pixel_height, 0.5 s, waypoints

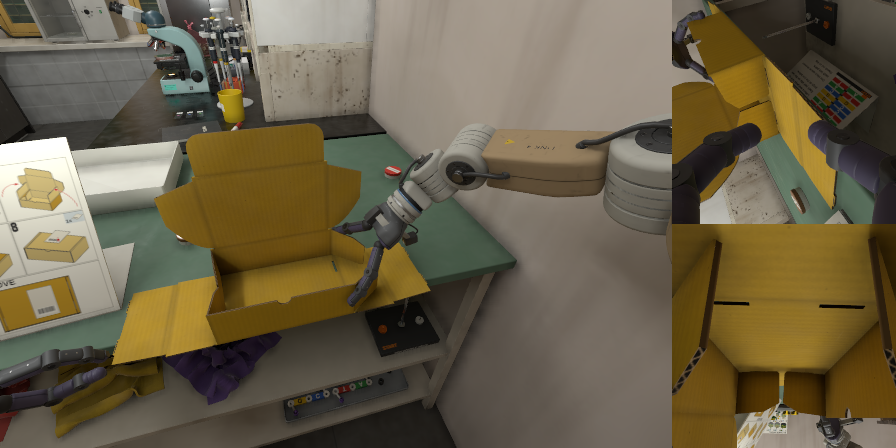R 7 417 404, -68 71 -18, 25 -1 -97, 126, tips 0 -84 140, 0 82 141. L -331 415 211, 73 38 56, -44 90 -3, 30, tips 0 24 146, 0 -23 147. Base. Head -12 38. Camera 461, 0 62 79, 100 0 0

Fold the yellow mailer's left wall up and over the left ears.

R338265045500500500500t500516507i500478507 L116365006491466471501i500500500 B500500500
